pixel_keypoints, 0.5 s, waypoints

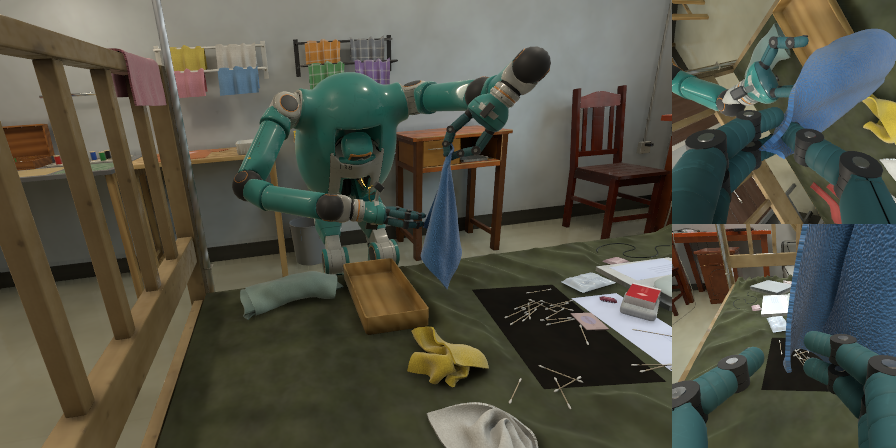R 216 -19 1013, 99 10 11, 7 29 -95, 30, tips 0 -24 145, 12 23 147, -12 23 147. L 276 -169 895, -56 70 44, 67 70 -24, 0, tips 0 6 146, 12 -8 148, -12 -7 147. Base. Camera 597, -6 -94 -32

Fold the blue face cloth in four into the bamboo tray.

R548485503589488499594495506t500500500i500500500m500500500 L652330500618396500612388500t500490495i500510496m500510496
